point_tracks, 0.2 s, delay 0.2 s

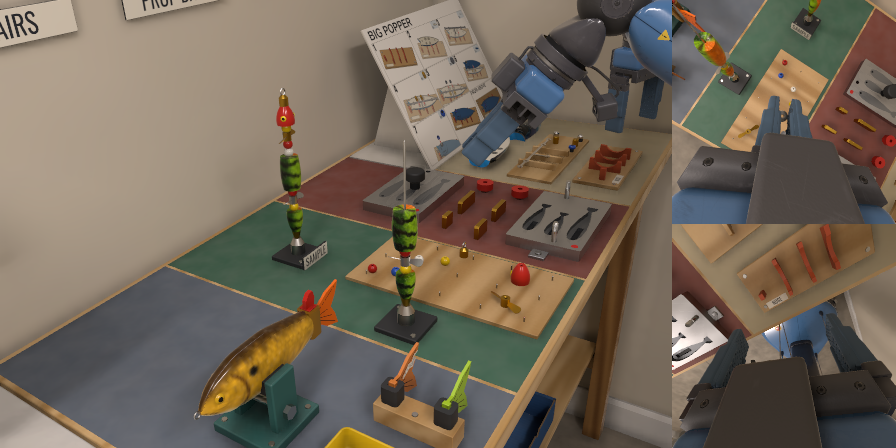R 514 -185 1102, 6 89 45, 80 -31 51, 94. L 177 -94 799, -56 67 49, 21 -46 86, 12. Base. Camera 489, -6 -89 -46
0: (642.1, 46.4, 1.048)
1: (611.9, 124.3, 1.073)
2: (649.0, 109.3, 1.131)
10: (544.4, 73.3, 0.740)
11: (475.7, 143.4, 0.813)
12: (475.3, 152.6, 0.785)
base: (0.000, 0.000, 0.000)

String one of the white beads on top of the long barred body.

0: (642.1, 46.5, 1.048)
1: (611.8, 124.3, 1.073)
2: (648.9, 109.4, 1.131)
10: (515.6, 15.1, 0.675)
11: (442.7, 99.8, 0.739)
12: (443.7, 107.0, 0.714)
